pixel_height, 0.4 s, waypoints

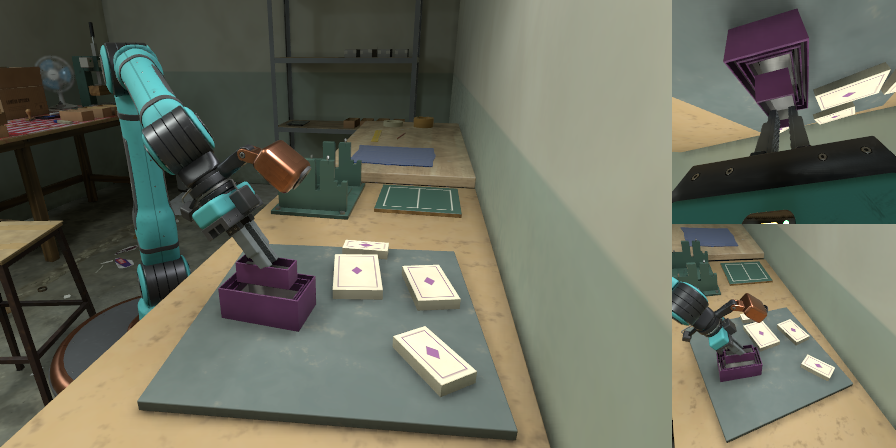R -113 305 613, 56 81 -17, 29 0 96, 14. Camera 421, 0 37 93, 100 0 0

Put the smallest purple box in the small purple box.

R267285066500500499505
